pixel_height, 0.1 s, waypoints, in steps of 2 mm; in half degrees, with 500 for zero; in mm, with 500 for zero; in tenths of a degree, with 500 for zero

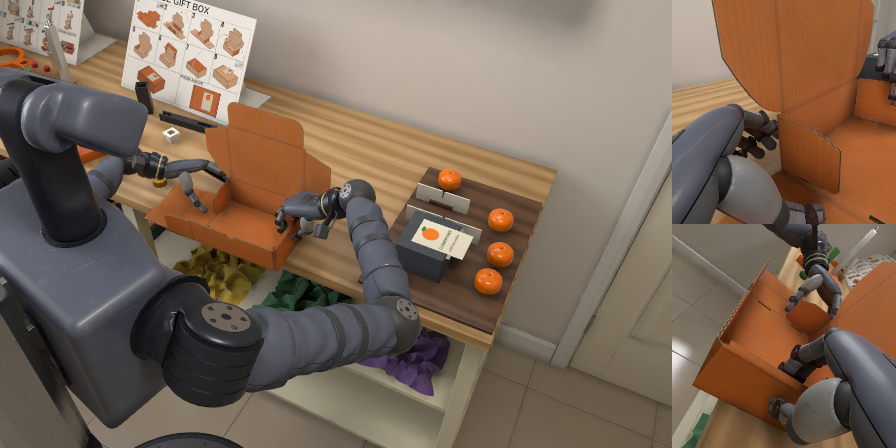R -77 965 950, -21 97 11, -85 -23 47, 7, tips 16 39 122, 22 61 124, 6 62 124, -10 43 56, -22 42 51. L -268 989 1097, 61 69 -38, -76 38 -52, 74, tips 26 -6 125, 20 -98 125, 4 -92 125, -12 -89 122, -27 -90 109. Base. Camera 1815, 1 70 71, 100 -2 0

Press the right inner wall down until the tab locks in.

R291235423509500518493t505531482i499485495m500486495r500500500l501499501 L215199409500501500504t489506499i502504501m500500500r500500500l500500500 B500500500
